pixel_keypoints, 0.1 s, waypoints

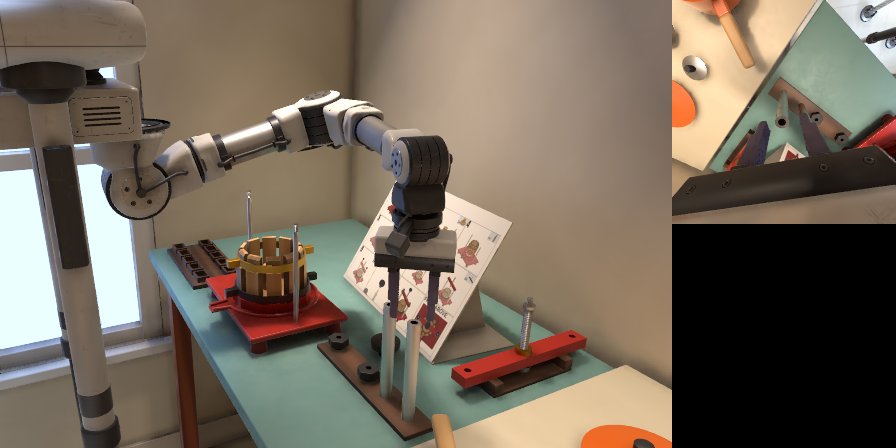R 112 126 834, 0 95 32, -98 -7 19, 42. Base. Camera 1349, 2 -95 -32

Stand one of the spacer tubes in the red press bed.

R579523508596639507555633508 B499500500
